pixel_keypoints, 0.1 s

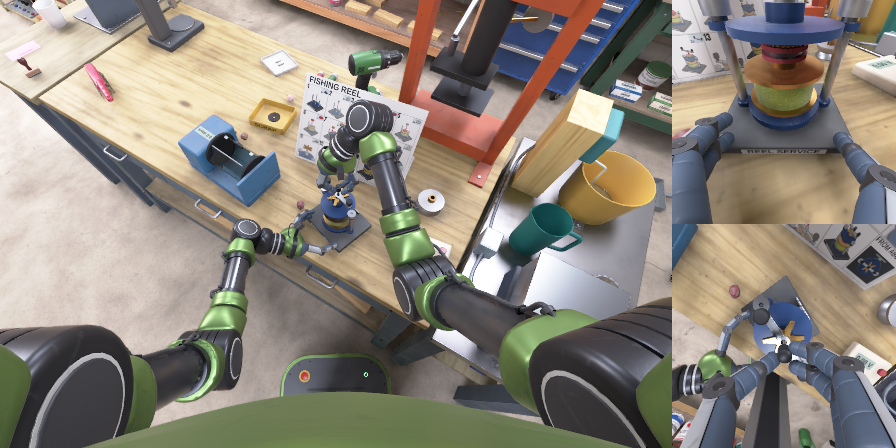R 6 -93 837, 3 45 89, 98 -20 7, 8, tips 0 -13 145, 12 14 147, -12 12 146. L -44 17 970, 68 -31 66, 62 73 -30, 109, tips 0 64 145, 12 -63 147, -12 -63 146. Base. Camera 1802, 0 -46 -89

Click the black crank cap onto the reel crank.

R499407516497450515504448514t500502500i500497499m500500500 L455530508497533511473489508t500500500i500501500m500500500 B500500500
